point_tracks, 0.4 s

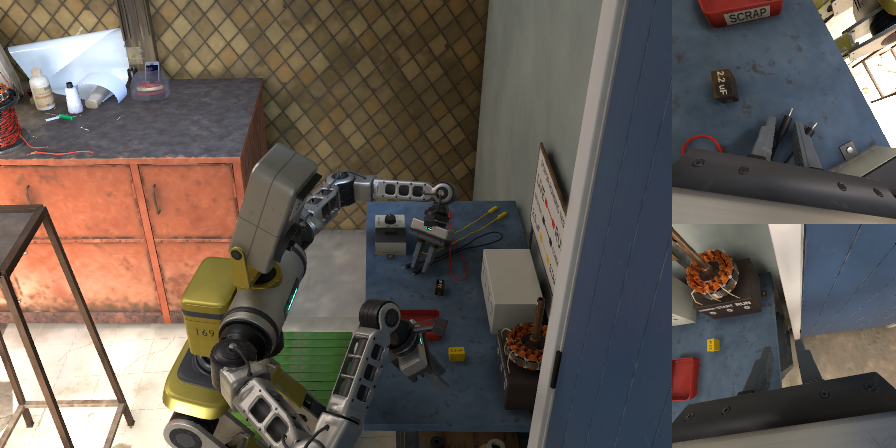R 206 304 1505, 60 64 48, 4 58 -82, 31. L 230 114 2069, -30 95 13, -80 -32 51, 24. Base. Camera 2090, -4 -82 -57
0: (405.3, 342.2, 1.448)
1: (437.1, 366.9, 1.526)
2: (441.1, 385.9, 1.485)
10: (433.2, 223.3, 2.053)
11: (412.5, 262.2, 2.080)
12: (426.3, 267.9, 2.058)
base: (0.000, 0.000, 0.000)

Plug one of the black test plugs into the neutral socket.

10: (432.6, 225.5, 2.055)
11: (412.0, 264.4, 2.082)
12: (425.8, 270.0, 2.059)
